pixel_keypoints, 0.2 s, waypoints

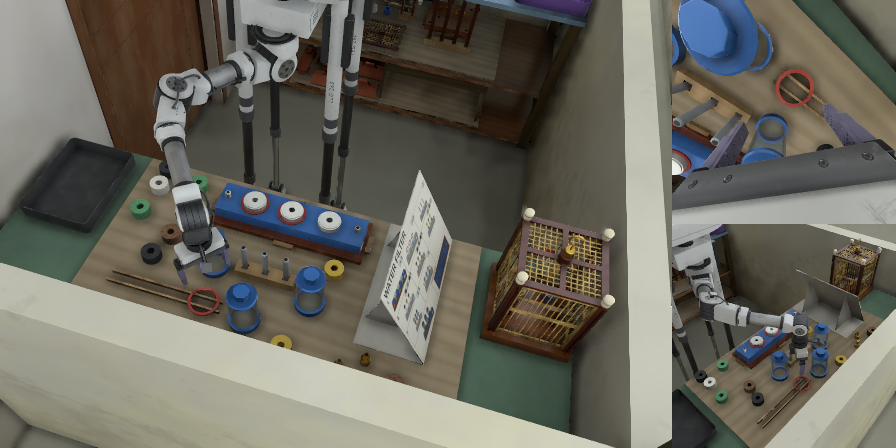R -334 115 1497, -5 60 80, -83 42 -37, 106. Base. Camera 1446, 7 -60 -80

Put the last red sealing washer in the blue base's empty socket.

R359550517387575513342601518
